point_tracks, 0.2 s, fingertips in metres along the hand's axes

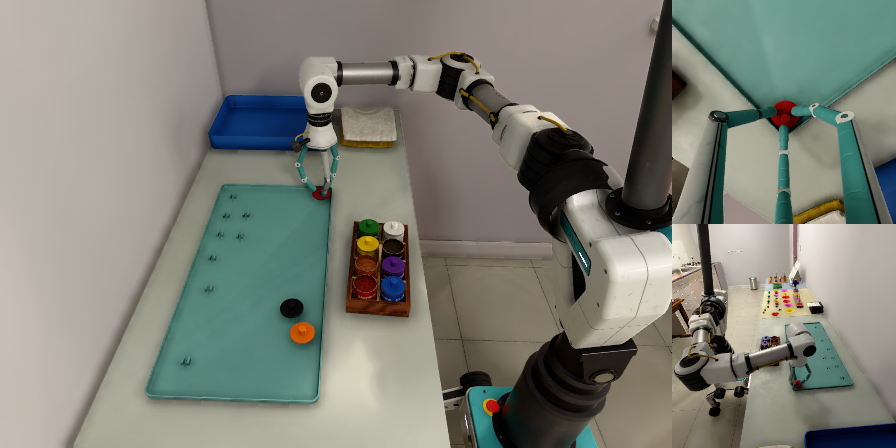R -39 -95 1187, 0 74 67, -30 -64 71, 27, tips 0 -20 199, 18 10 199, -17 9 200. Base. Camera 753, 0 -74 -67
0: (319.3, 149.7, 1.107)
1: (322.8, 192.9, 1.170)
2: (318.0, 182.8, 1.204)
3 thumb: (0.000, -0.020, 0.199)
4 index: (0.018, 0.010, 0.199)
5 middle: (-0.017, 0.009, 0.200)
base: (0.000, 0.000, 0.000)

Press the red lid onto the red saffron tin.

0: (319.3, 151.1, 1.109)
1: (322.8, 194.1, 1.173)
2: (317.9, 184.0, 1.206)
3 thumb: (0.000, -0.019, 0.200)
5 middle: (-0.017, 0.010, 0.200)
